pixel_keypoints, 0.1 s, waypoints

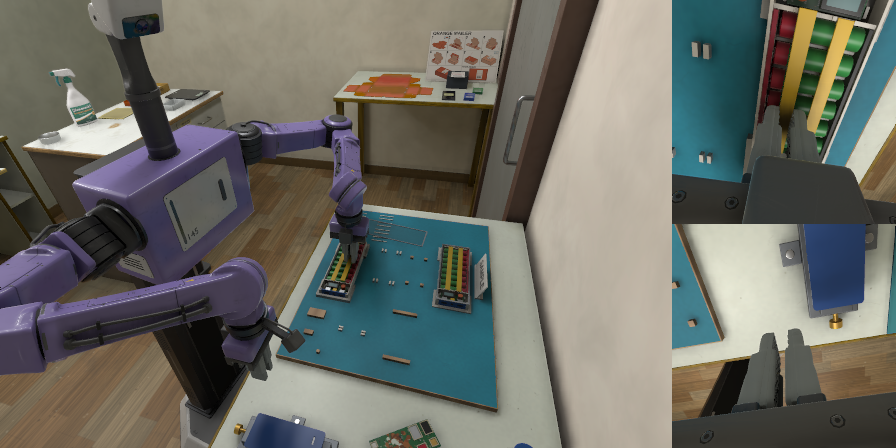R -135 260 660, 5 80 59, -29 58 -76, 10. L 40 88 1011, 6 80 59, -96 -12 26, 10. Base. Camera 723, -5 -81 -59

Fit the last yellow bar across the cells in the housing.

R412649500429700502421726496 L512498506510550505517551507 B500500500
